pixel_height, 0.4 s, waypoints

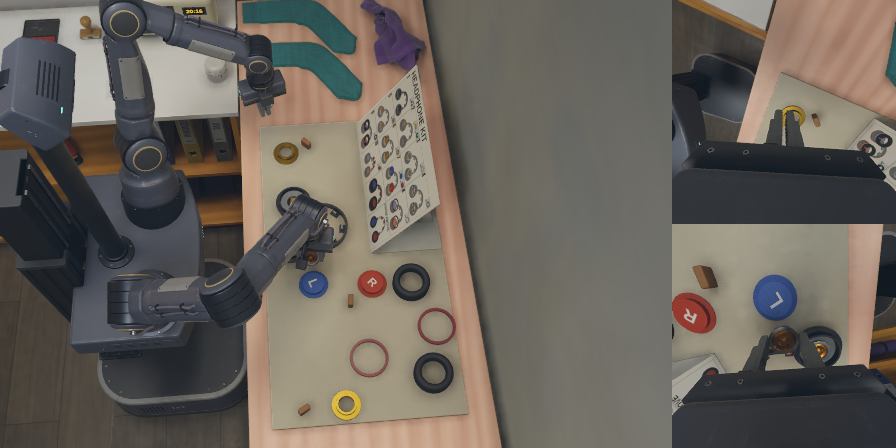R -48 1631 725, 1 100 -1, -100 1 7, 43. L -171 1563 1106, 0 100 0, 93 0 37, 4. Base. Camera 1706, 1 90 45, 100 -1 0

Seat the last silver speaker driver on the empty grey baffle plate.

R295205084500500500495 L264109143500500500503 B500500500
